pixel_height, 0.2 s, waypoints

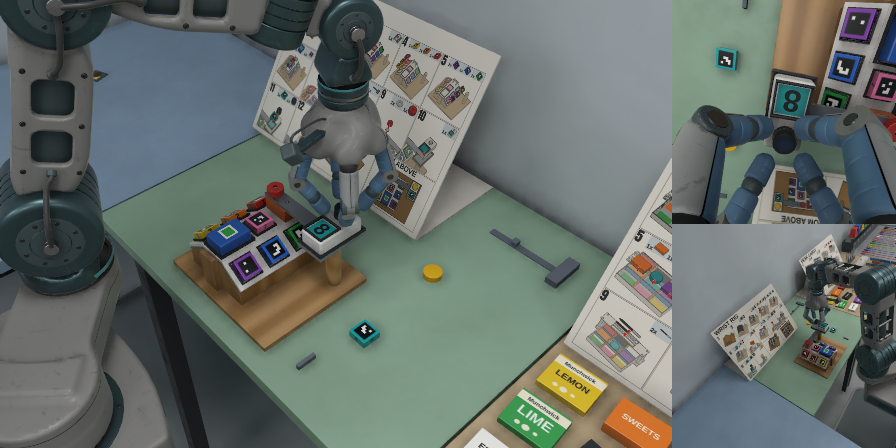R 3 597 699, -1 100 0, -13 0 99, 34, tips 0 -27 158, 26 0 157, 0 26 157, -26 0 157. Base. Camera 747, -1 67 74, 100 1 0

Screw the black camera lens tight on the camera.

R342200150500447500501t500500500i500500500m500500499r500500500 B500500500
